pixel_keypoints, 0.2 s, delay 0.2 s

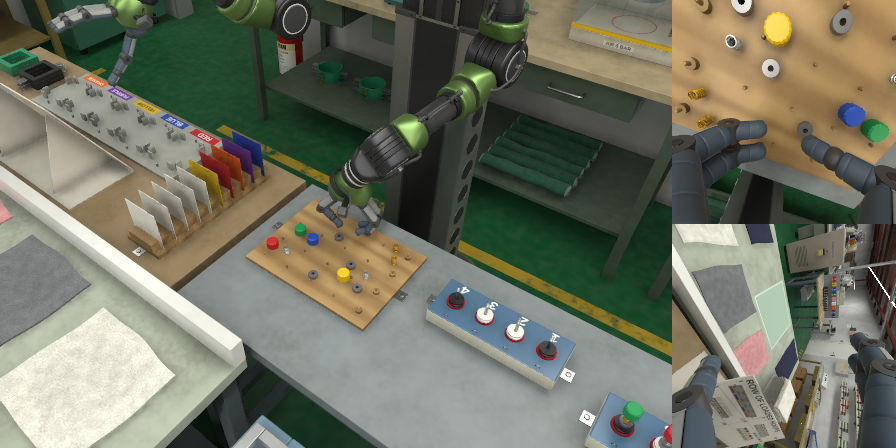R -474 -326 1064, -70 71 -9, -36 -46 -81, 126, tips 0 -75 146, 12 74 147, -12 74 147. L 30 11 1210, 2 73 69, -95 -20 24, 30, tips 0 24 130, 12 -23 130, -12 -23 130. Base. Camera 897, -1 -72 -69

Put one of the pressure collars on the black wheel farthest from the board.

R299182500i500500500m500500500 L501442523493500522511507523t500495498i500504499m500504499 B500500500
